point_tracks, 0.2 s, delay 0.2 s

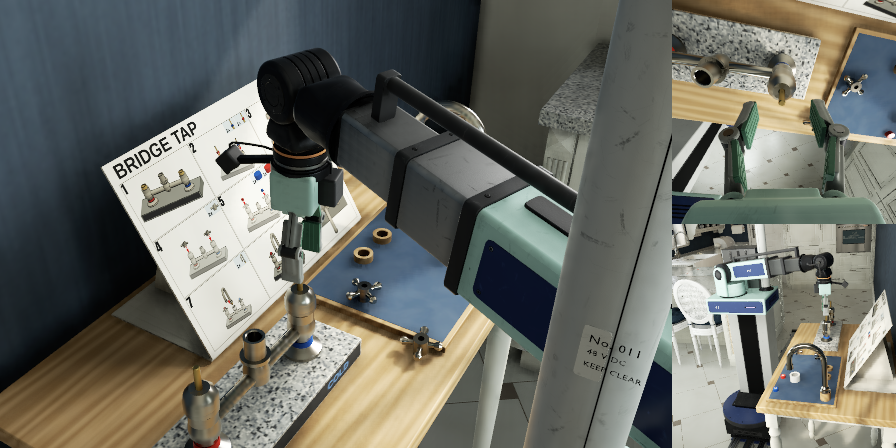R -42 40 918, -1 83 56, 32 -53 79, 56. Camera 724, 0 -83 -55
0: (300.2, 172.0, 0.850)
1: (290.3, 273.4, 0.888)
2: (311.8, 238.8, 0.947)

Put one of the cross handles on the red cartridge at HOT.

0: (378.2, 157.0, 0.841)
1: (360.6, 262.2, 0.879)
2: (379.3, 216.7, 0.951)
